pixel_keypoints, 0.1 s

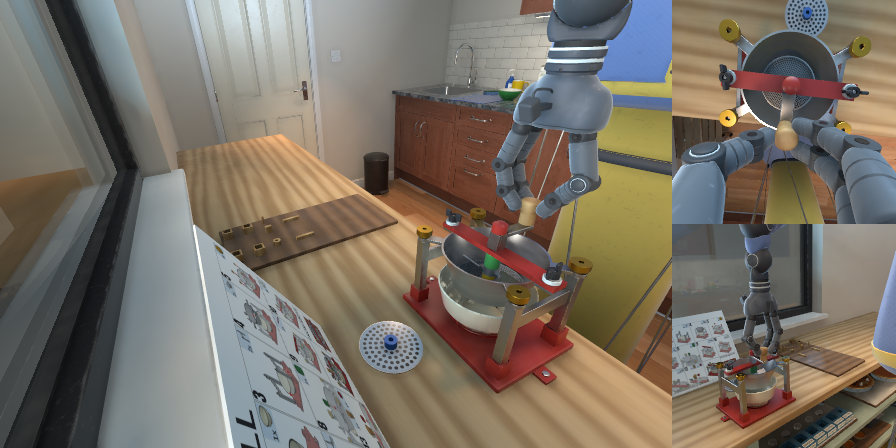R 301 -36 487, 4 87 49, -47 -41 78, 16, tips 0 -20 176, 15 18 178, -15 19 177. Base. Camera 455, -6 -87 -49

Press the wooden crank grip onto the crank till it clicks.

R719343501702468514689461488t500525488i500479491m500481492 B500500500
